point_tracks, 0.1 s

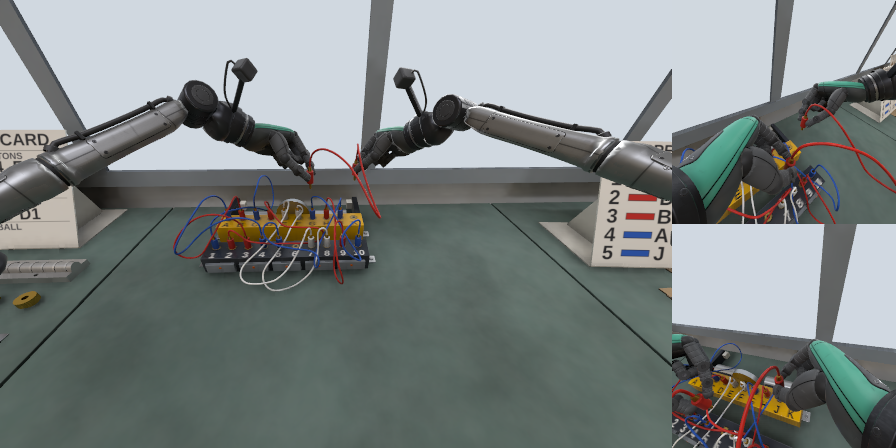R 51 -134 557, -69 61 39, -5 -58 82, 2, tips 16 35 124, 16 60 126, 7 45 63, -10 43 56, -22 41 51. L -56 -111 506, 64 73 24, -33 54 -78, 7, tips 15 -26 124, 17 -51 124, 6 -45 63, -10 -43 56, -22 -42 51. Base. Camera 429, 1 -82 -58
0: (397.9, 125.5, 0.510)
1: (357.6, 167.2, 0.548)
2: (356.5, 163.6, 0.566)
3: (0.016, 0.035, 0.124)
4: (0.016, 0.060, 0.126)
5: (0.007, 0.045, 0.063)
6: (-0.010, 0.043, 0.056)
7: (-0.022, 0.041, 0.051)
10: (268.0, 123.0, 0.477)
11: (305.7, 172.6, 0.495)
12: (310.9, 167.9, 0.516)
13: (0.015, -0.026, 0.124)
14: (0.017, -0.051, 0.124)
15: (0.006, -0.045, 0.063)
16: (-0.010, -0.043, 0.056)
17: (-0.022, -0.042, 0.051)
base: (0.000, 0.000, 0.000)

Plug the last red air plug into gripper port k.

0: (394.0, 147.9, 0.556)
1: (356.5, 184.2, 0.595)
2: (355.6, 180.7, 0.611)
3: (0.018, 0.052, 0.119)
4: (0.019, 0.042, 0.120)
10: (274.9, 138.5, 0.511)
11: (310.3, 184.0, 0.529)
12: (314.2, 180.3, 0.544)
13: (0.017, -0.041, 0.120)
14: (0.020, -0.037, 0.118)
16: (-0.010, -0.044, 0.056)
base: (0.000, 0.000, -0.001)
